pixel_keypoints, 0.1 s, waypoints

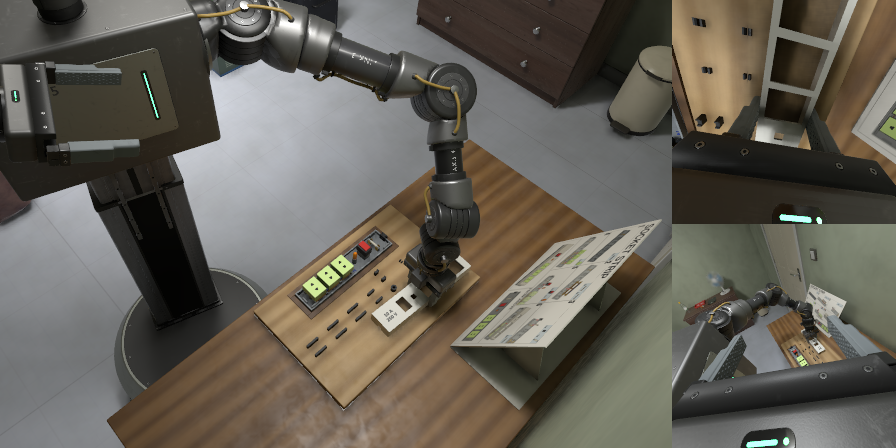R -262 -136 658, 87 -11 48, 36 81 -46, 110. L 201 156 1268, -4 58 81, 64 64 -43, 58. Camera 1157, 3 -58 -81

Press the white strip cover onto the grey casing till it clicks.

R169333500 L594551488595608490575577487
